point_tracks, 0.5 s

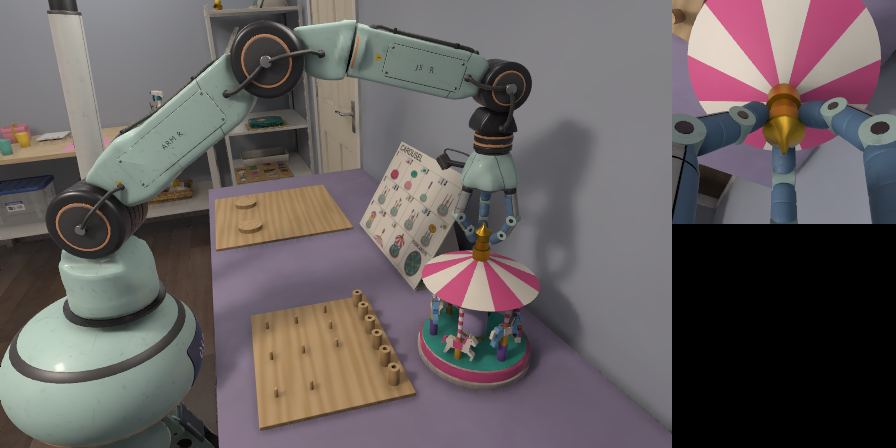R 261 15 764, 5 91 42, 97 -15 20, 25, tips 0 -20 146, 18 10 146, -18 10 146. Base. Camera 616, -5 -90 -42
0: (489.3, 166.7, 0.714)
1: (471.0, 233.6, 0.760)
2: (493.7, 229.9, 0.769)
3: (0.000, -0.020, 0.146)
4: (0.018, 0.010, 0.146)
5: (-0.018, 0.010, 0.146)
base: (0.000, 0.000, 0.000)

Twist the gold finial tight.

0: (489.4, 166.7, 0.714)
1: (475.0, 229.1, 0.775)
2: (490.1, 234.3, 0.754)
3: (0.000, -0.013, 0.143)
4: (0.010, 0.006, 0.142)
5: (-0.009, 0.005, 0.142)
